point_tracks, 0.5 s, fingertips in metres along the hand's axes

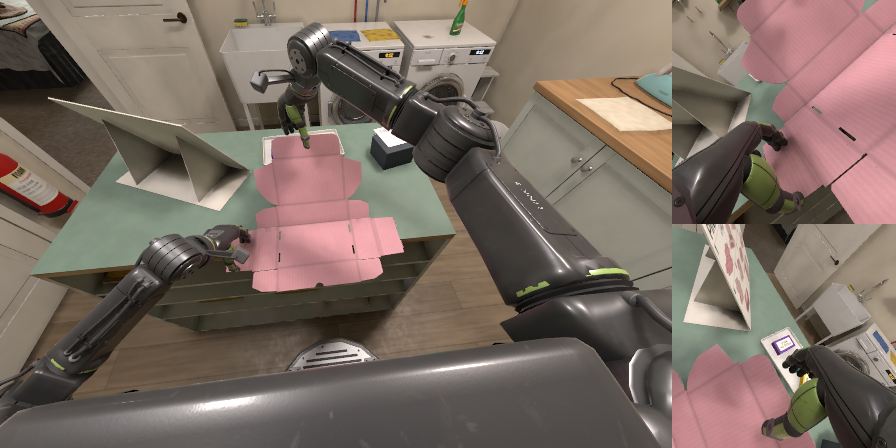R -105 -233 596, 7 64 77, -59 -59 55, 80, tips 15 -1 124, 21 95 125, 4 95 125, -12 95 122, -28 95 107. L -256 79 601, 1 56 83, -2 83 -56, 70, tips 15 -4 124, 24 -89 125, 6 -89 125, -10 -40 66, -21 -39 59. Base. Head -6 55. Camera 1403, 0 -58 -82
0: (284.8, 85.3, 0.504)
1: (305.5, 142.8, 0.569)
2: (286.6, 128.5, 0.624)
3 thumb: (0.015, -0.001, 0.124)
4 index: (0.021, 0.095, 0.125)
5 middle: (0.004, 0.095, 0.125)
6 ring: (-0.012, 0.095, 0.122)
7 little: (-0.028, 0.095, 0.107)
10: (219.9, 228.6, 0.501)
11: (235.1, 268.4, 0.576)
12: (243.7, 237.9, 0.626)
13 thumb: (0.015, -0.004, 0.124)
14 index: (0.024, -0.089, 0.125)
15 middle: (0.006, -0.089, 0.125)
16 ring: (-0.010, -0.040, 0.066)
17 little: (-0.021, -0.039, 0.059)
base: (0.000, 0.000, 0.000)
head: (-0.110, 0.959)

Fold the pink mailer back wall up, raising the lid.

0: (286.4, 101.3, 0.482)
1: (308.1, 158.8, 0.549)
2: (286.7, 142.7, 0.601)
3 thumb: (0.015, 0.000, 0.125)
4 index: (0.021, 0.094, 0.125)
7 little: (-0.027, 0.095, 0.106)
10: (222.8, 231.6, 0.517)
11: (236.0, 273.5, 0.583)
12: (245.8, 241.6, 0.642)
13 thumb: (0.015, -0.003, 0.124)
14 index: (0.024, -0.090, 0.125)
15 middle: (0.007, -0.102, 0.128)
16 ring: (-0.010, -0.040, 0.065)
